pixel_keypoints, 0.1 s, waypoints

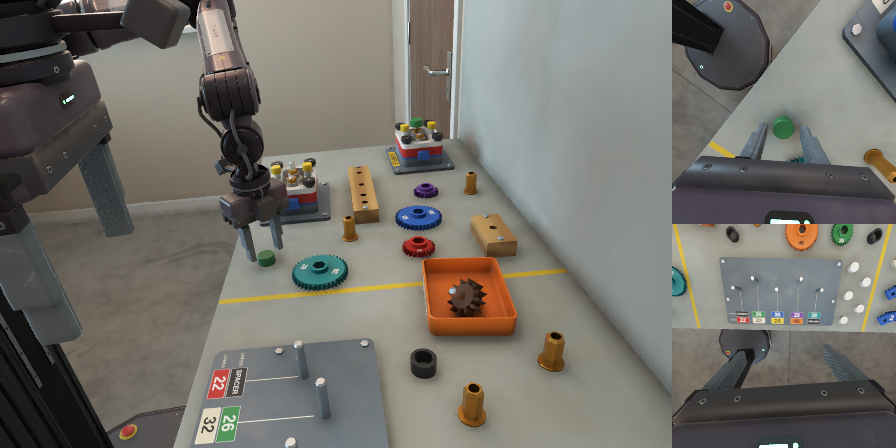R -165 26 305, 9 87 49, 14 48 -87, 110. L -133 45 841, 10 86 50, 78 -37 50, 46. Base. Camera 470, -9 -87 -49

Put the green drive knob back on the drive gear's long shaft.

R179284502284489501218652501 L417461511444535510414556510 B500500500
